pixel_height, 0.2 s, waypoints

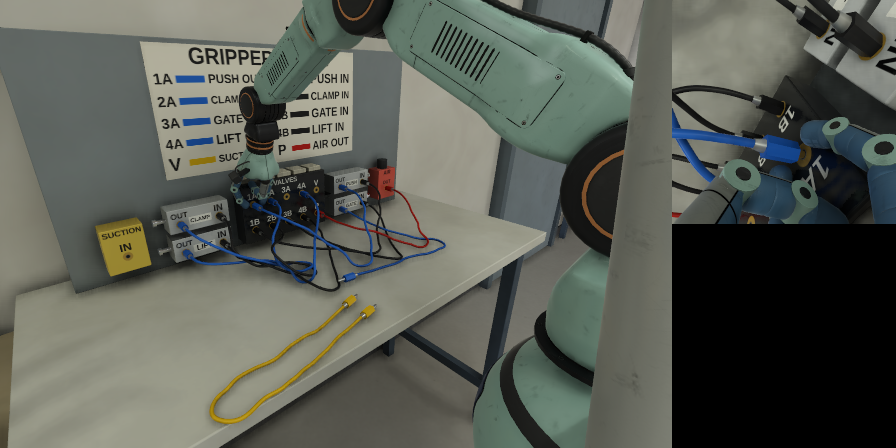R -202 280 832, -19 95 25, -58 -31 75, 34, tips 0 29 99, 21 10 146, -21 9 146. Base. Camera 413, 0 37 93, 100 1 0

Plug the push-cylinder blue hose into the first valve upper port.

R255203132499500500499t500500507i500500500m504504502 B500500500
